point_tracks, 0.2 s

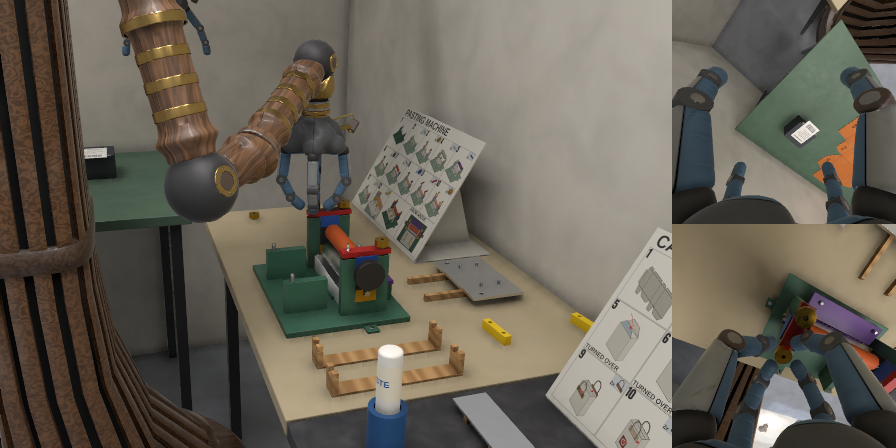R -45 -46 1390, -2 94 35, -2 35 -94, 37, tips 0 -28 179, 27 -1 179, 0 28 178, -28 0 179. L -473 -489 1899, -3 94 35, 31 34 -89, 195, tips 0 110 179, 110 0 179, 0 -110 179, -110 0 179. Base. Camera 605, 2 -94 -35
0: (313.6, 143.6, 1.348)
1: (313.9, 196.4, 1.416)
2: (312.5, 205.2, 1.363)
3: (0.000, -0.028, 0.179)
4: (0.027, -0.001, 0.179)
5: (0.000, 0.028, 0.178)
6: (-0.028, 0.000, 0.179)
10: (163.4, 3.8, 1.857)
11: (169.6, 53.2, 1.803)
12: (163.0, 44.6, 1.995)
13: (0.000, 0.110, 0.179)
14: (0.110, 0.000, 0.179)
15: (0.000, -0.110, 0.179)
16: (-0.110, 0.000, 0.179)
base: (0.000, 0.000, 0.000)

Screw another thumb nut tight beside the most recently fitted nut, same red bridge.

0: (313.6, 143.7, 1.348)
1: (310.0, 196.6, 1.416)
2: (316.4, 205.2, 1.365)
3: (0.000, -0.028, 0.178)
5: (0.000, 0.027, 0.178)
6: (-0.027, 0.000, 0.179)
10: (163.4, 3.8, 1.857)
11: (169.5, 53.2, 1.803)
12: (163.0, 44.6, 1.995)
